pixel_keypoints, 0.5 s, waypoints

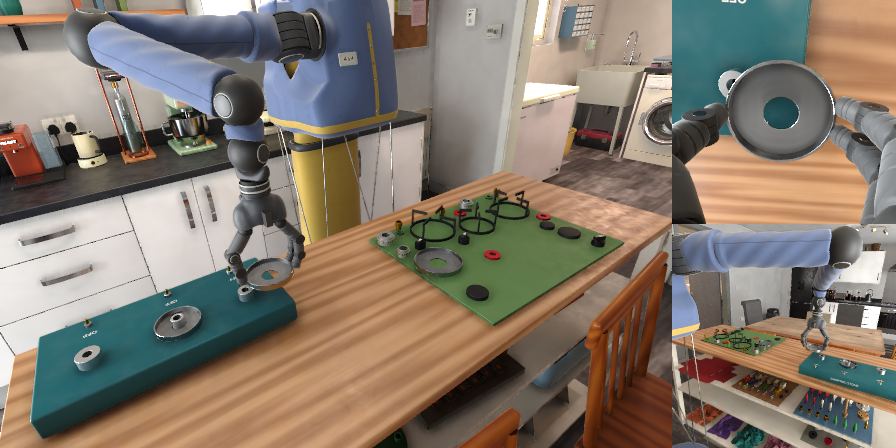R -149 95 829, 7 88 47, 84 -30 45, 101, tips 0 -66 176, 15 57 178, -15 58 178. Base. Camera 584, -7 -88 -47

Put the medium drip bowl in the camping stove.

R398511499386593502431568495t500516500i500488500m500489500 B500500500
